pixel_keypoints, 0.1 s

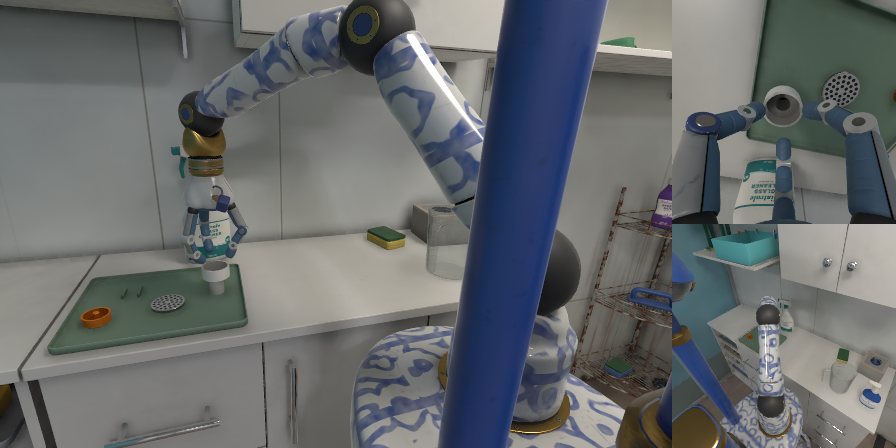R -235 51 703, -3 95 31, -100 -1 -6, 45, tips 0 -30 147, 26 15 147, -26 15 146. Base. Camera 368, 3 -95 -32

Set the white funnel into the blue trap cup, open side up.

R373462509394552508363551509t500500500i500500500m500501500 B500500500
